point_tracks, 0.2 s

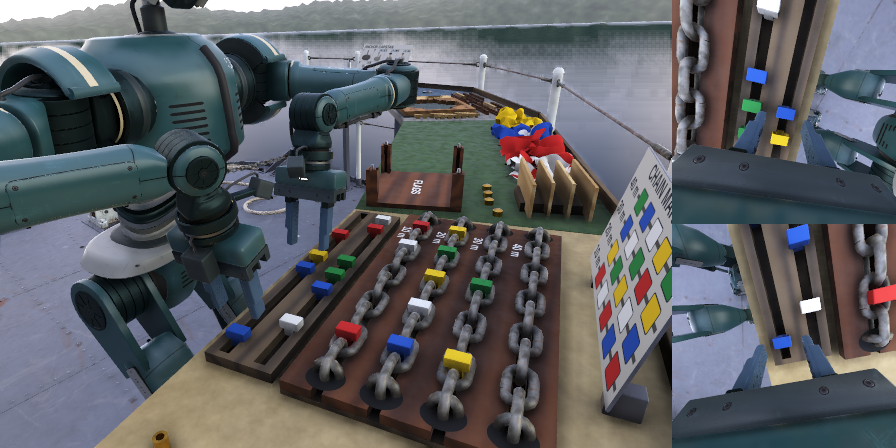R -130 104 590, 12 81 58, 90 16 -40, 50. L -48 27 754, -6 97 24, -90 -15 40, 50. Base. Camera 399, -3 -91 -41
0: (211.8, 229.0, 0.520)
1: (215.8, 295.6, 0.604)
2: (258.7, 307.4, 0.576)
10: (309.9, 168.1, 0.725)
11: (289.2, 235.5, 0.768)
12: (325.3, 242.3, 0.740)
base: (0.000, 0.000, 0.000)

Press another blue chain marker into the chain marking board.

0: (207.6, 234.5, 0.523)
1: (211.6, 299.9, 0.606)
2: (254.3, 312.1, 0.579)
10: (307.1, 172.7, 0.726)
11: (286.3, 239.8, 0.768)
12: (322.2, 246.8, 0.740)
